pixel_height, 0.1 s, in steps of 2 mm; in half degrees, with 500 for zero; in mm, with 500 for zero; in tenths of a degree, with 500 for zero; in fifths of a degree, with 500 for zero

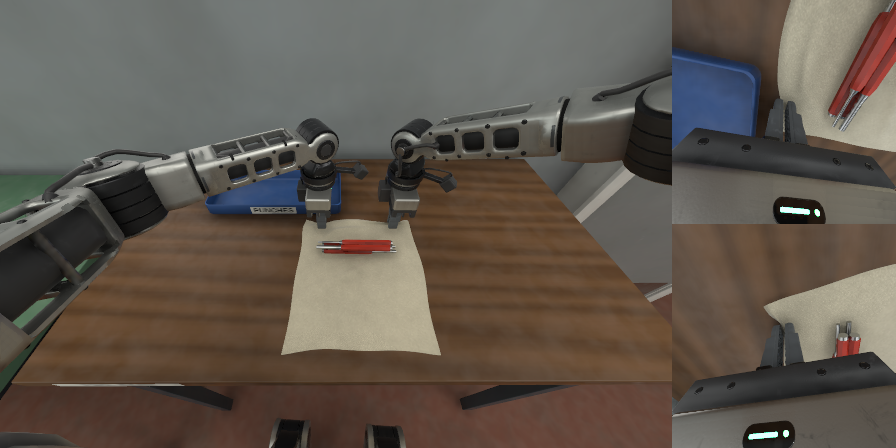R 134 434 391, 0 100 0, -1 0 -100, 6. L -33 434 391, 0 100 0, -2 0 -100, 5. Base. Head 3 49. Camera 1308, 0 75 66, 100 0 0

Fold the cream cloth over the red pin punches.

R392223435500500500503 L320222436500500500504 B500500500
